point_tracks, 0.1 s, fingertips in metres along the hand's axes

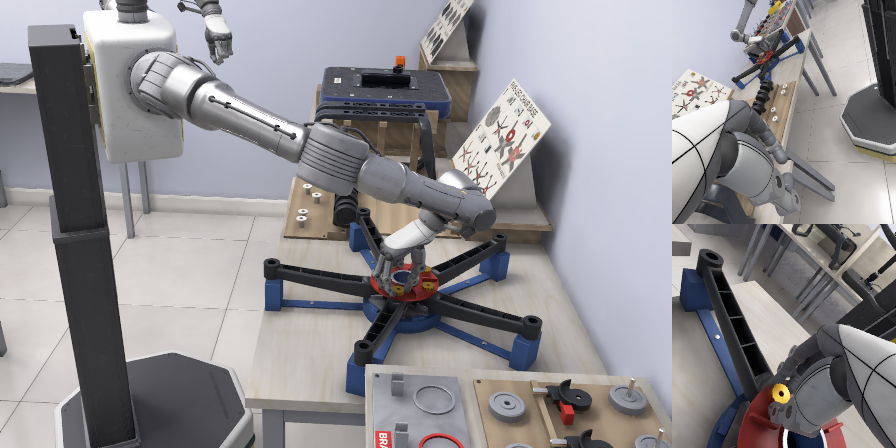R 133 133 1385, -4 89 45, -98 7 -21, 18, tips 16 34 133, 26 68 135, 6 69 134, -11 44 65. L -380 -515 2119, -4 89 46, -54 -40 74, 4, tips 17 -36 122, 19 -66 124, 7 -47 80, -11 -43 71. Base. Camera 1620, 4 -89 -46
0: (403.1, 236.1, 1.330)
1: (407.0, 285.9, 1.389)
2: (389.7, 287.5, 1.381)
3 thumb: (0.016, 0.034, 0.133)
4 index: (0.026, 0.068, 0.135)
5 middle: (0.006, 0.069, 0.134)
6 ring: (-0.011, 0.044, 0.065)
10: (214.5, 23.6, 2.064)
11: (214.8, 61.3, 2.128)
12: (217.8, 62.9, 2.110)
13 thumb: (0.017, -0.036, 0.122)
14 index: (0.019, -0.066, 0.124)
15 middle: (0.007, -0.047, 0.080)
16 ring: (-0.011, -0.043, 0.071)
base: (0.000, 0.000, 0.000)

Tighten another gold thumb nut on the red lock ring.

0: (403.0, 236.6, 1.330)
1: (403.4, 286.7, 1.387)
2: (393.0, 287.6, 1.382)
3 thumb: (0.017, 0.054, 0.126)
4 index: (0.024, 0.057, 0.132)
5 middle: (0.006, 0.062, 0.132)
6 ring: (-0.011, 0.045, 0.062)
10: (214.6, 23.6, 2.064)
11: (214.8, 61.3, 2.128)
12: (217.8, 62.9, 2.110)
14 index: (0.018, -0.065, 0.124)
